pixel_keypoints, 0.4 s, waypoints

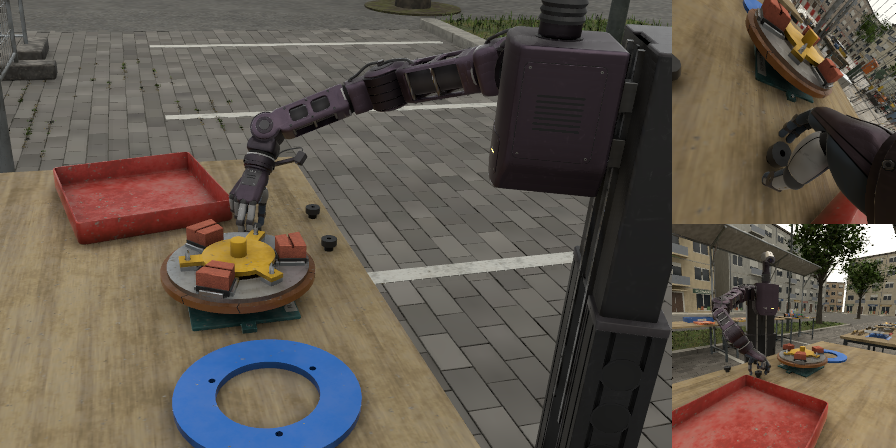R -167 6 1460, -4 91 42, -33 39 -86, 51, tips 13 8 105, 20 71 105, 5 71 105, -9 35 54, -18 33 49. Base. Camera 651, 4 -91 -42

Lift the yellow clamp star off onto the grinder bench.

R416355465425432469408452464t500500500i500501500m500500500r500499502l500500502 B500500500
